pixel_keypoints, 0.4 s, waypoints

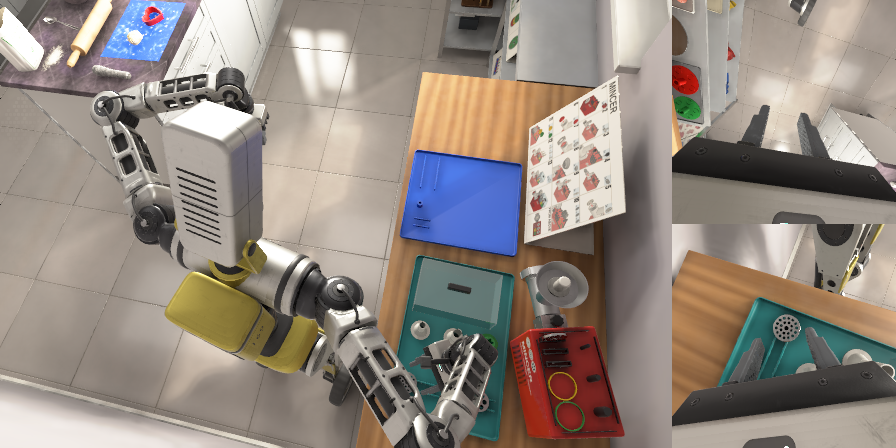R 210 378 1068, -44 51 73, -33 -86 40, 58. L -223 -232 1180, 9 42 90, -98 -12 15, 40. Base. Camera 2076, -9 -42 -90

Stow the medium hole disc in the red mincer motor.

R599713553576756545564711546 L406329500 B500500500
